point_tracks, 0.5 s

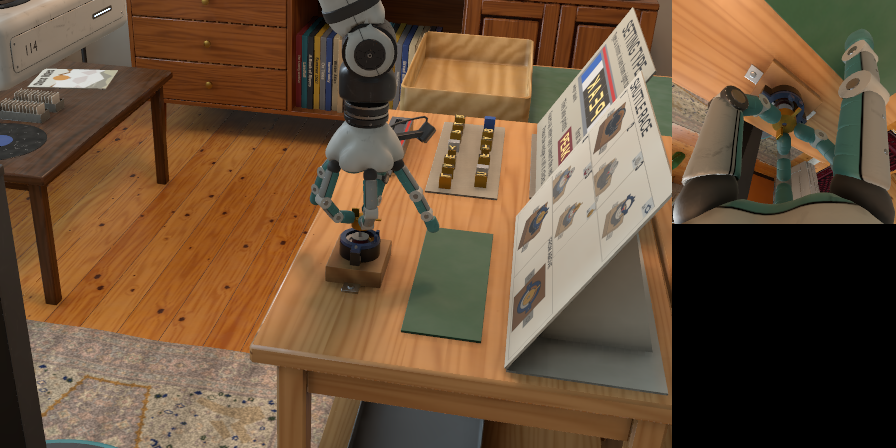R 36 -7 1270, -3 89 46, -46 40 -79, 24, tips 0 -19 133, 96 -31 142, 12 16 133, -12 16 133, -89 -29 145. Camera 661, 3 -89 -46
0: (364.2, 139.8, 1.215)
1: (367.4, 212.3, 1.288)
2: (353.8, 224.4, 1.253)
3: (0.000, -0.019, 0.133)
4: (0.096, -0.031, 0.142)
5: (0.012, 0.016, 0.133)
6: (-0.012, 0.016, 0.133)
7: (-0.089, -0.029, 0.145)

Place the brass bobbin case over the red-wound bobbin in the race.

0: (363.7, 144.8, 1.221)
1: (364.2, 219.5, 1.286)
2: (355.3, 227.2, 1.263)
3: (0.000, -0.014, 0.129)
4: (0.091, -0.029, 0.145)
5: (0.009, 0.012, 0.129)
6: (-0.008, 0.012, 0.129)
7: (-0.090, -0.029, 0.145)
